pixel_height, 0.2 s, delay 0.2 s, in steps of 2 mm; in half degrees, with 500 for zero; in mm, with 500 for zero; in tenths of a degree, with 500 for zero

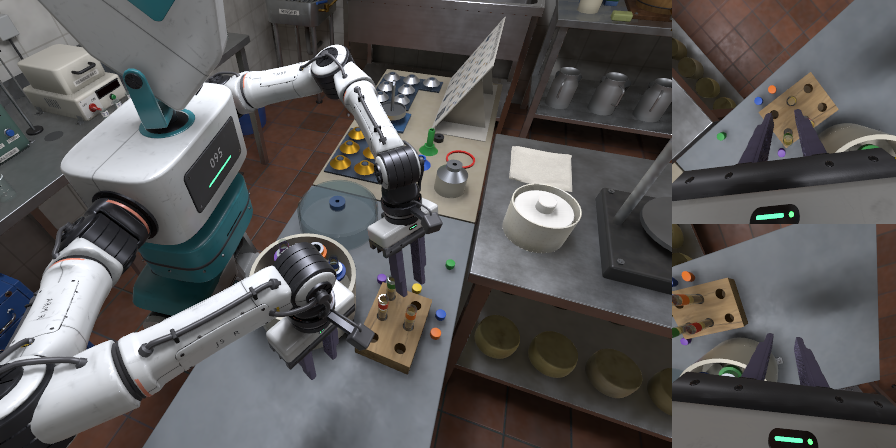R -54 631 264, 0 100 1, -72 0 -70, 37. L 123 640 424, 15 96 -21, -81 0 -58, 37. Base. Camera 1654, -3 73 68, 100 4 0

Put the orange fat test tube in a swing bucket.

R325376503499507500500 L413296504499517500500 B500500500
